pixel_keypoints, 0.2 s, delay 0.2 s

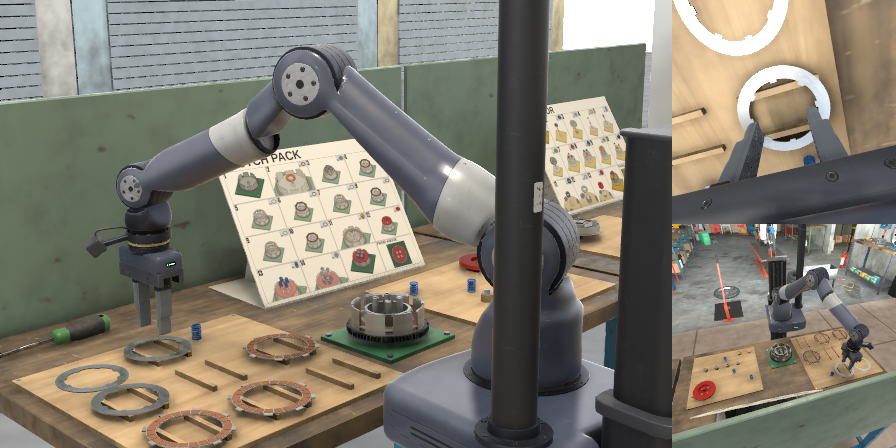R -289 156 1523, 1 97 23, -70 -15 70, 46. Base. Camera 1422, -2 -97 -23

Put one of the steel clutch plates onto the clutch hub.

R316551503 B500500500
